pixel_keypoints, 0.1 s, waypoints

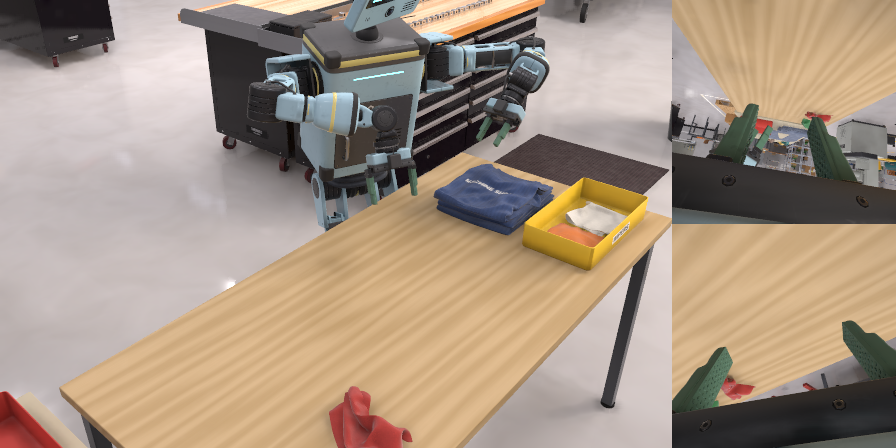R 157 -77 1861, 16 97 18, 92 -21 32, 110. L 454 -252 2056, -51 85 -10, 70 35 -62, 50. Base. Camera 1138, -2 -86 -51

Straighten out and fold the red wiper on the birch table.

R550391499535463499578449499 L670321500660376500641367500 B502493503
